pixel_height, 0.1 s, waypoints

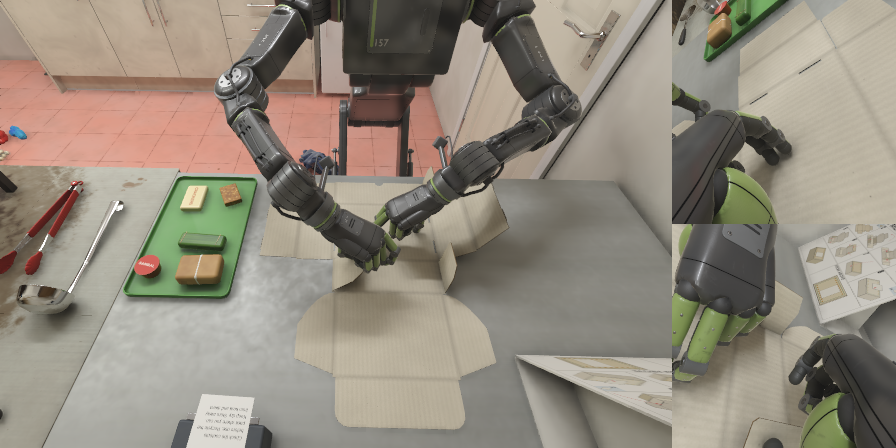R 69 542 350, 19 98 -7, 92 -20 -32, 34, tips 15 14 111, 15 81 112, 6 44 74, -10 40 66, -22 39 60. L 143 573 450, -1 100 0, 99 1 15, 68, tips 16 -3 124, 24 -88 125, 7 -85 124, -10 -40 65, -22 -39 59. Base. Camera 588, 0 77 63, 100 -1 0

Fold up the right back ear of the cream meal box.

R376268020497500493501t500498500i500500500m500500500r500500500l500500500 L397234000500501500498t499497500i500502501m500497501r500500499l500500500 B500500500
